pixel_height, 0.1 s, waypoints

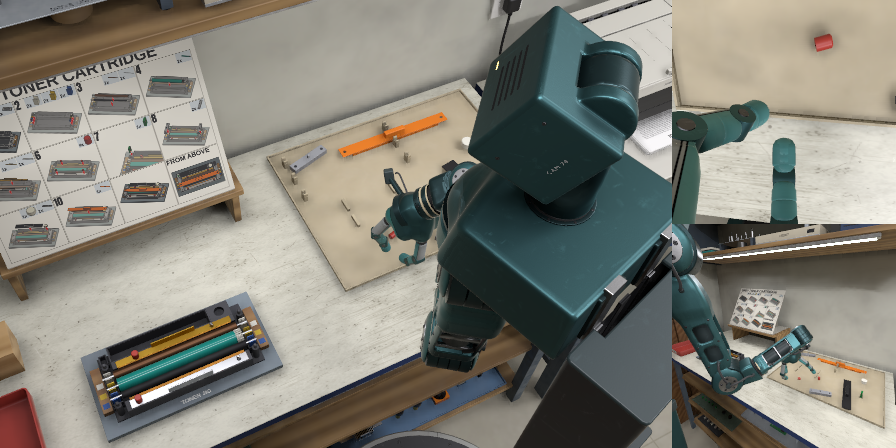R 150 1188 828, -15 99 9, 99 15 0, 87, tips 0 -22 153, 98 57 135, -18 10 152. Base. Camera 1252, 2 80 60, 100 -3 0

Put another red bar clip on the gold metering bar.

R399219065479523492500i501501499m500500500 B500500500
